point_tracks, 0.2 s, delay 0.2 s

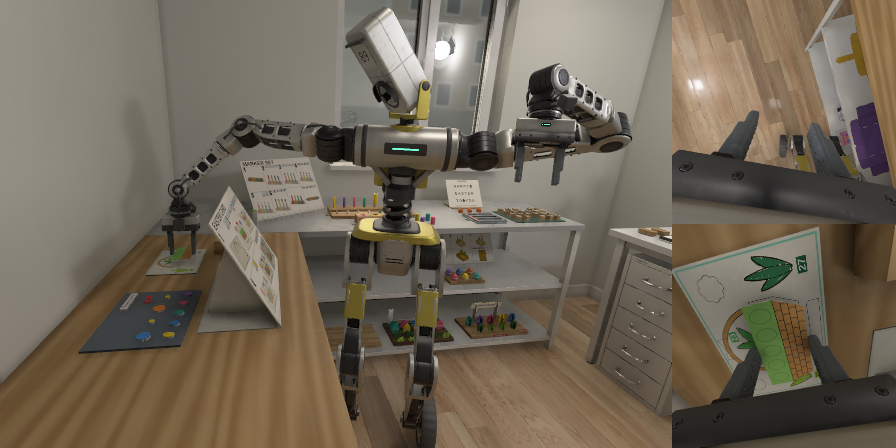R -514 91 1214, -2 98 19, 98 -2 19, 57. L 425 -98 765, -14 99 -4, -95 -13 29, 60. Base. Camera 495, 4 -96 -29
0: (179.8, 214.8, 1.192)
1: (169.9, 250.4, 1.207)
2: (194.2, 249.6, 1.222)
10: (542.6, 121.4, 0.770)
11: (515.2, 175.1, 0.777)
12: (556.9, 178.4, 0.754)
base: (0.000, 0.000, 0.000)

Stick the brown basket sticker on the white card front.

0: (180.1, 219.7, 1.196)
1: (171.0, 255.1, 1.212)
2: (193.7, 254.3, 1.225)
10: (542.6, 121.3, 0.770)
11: (515.2, 175.1, 0.777)
12: (556.9, 178.4, 0.754)
